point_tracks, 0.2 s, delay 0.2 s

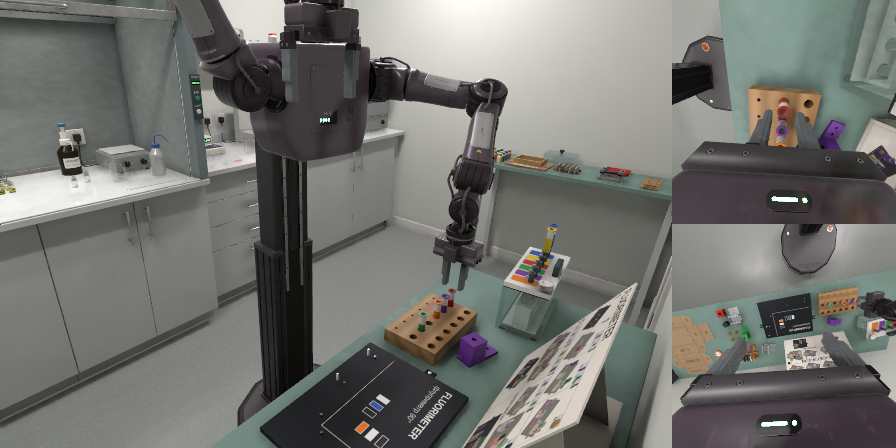R -21 -209 647, -2 92 38, 74 -25 63, 110. L 303 151 1051, -2 92 38, 74 27 -61, 33. Base. Camera 639, 2 -92 -38
0: (321.8, 6.0, 0.601)
1: (288.5, 93.2, 0.606)
2: (350.7, 89.5, 0.688)
10: (458.4, 239.3, 1.005)
11: (461.8, 285.2, 1.035)
12: (443.0, 278.0, 1.067)
base: (0.000, 0.000, 0.000)

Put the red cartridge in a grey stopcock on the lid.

0: (321.8, 6.0, 0.601)
1: (288.7, 93.1, 0.606)
2: (350.7, 89.4, 0.688)
10: (458.9, 239.4, 1.006)
11: (462.3, 285.3, 1.036)
12: (443.5, 278.0, 1.068)
